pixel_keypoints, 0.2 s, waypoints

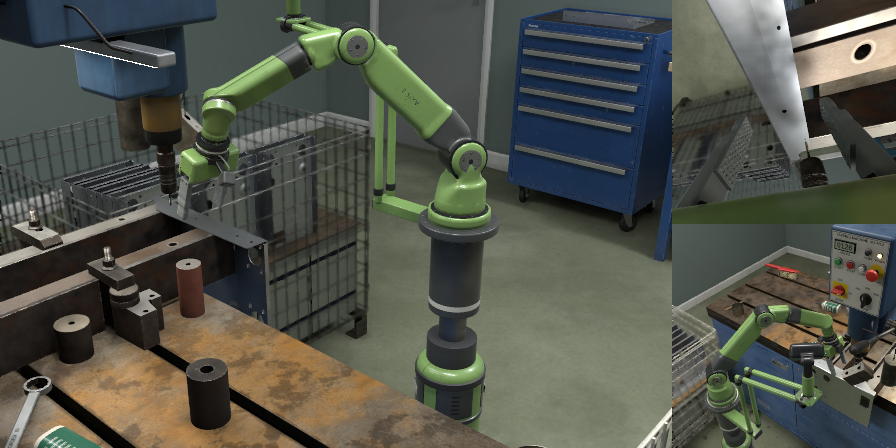R -271 -34 1595, -24 77 59, -68 30 -67, 79. Camera 736, -1 -92 -40

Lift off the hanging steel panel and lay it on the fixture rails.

R373414509382476509344497509
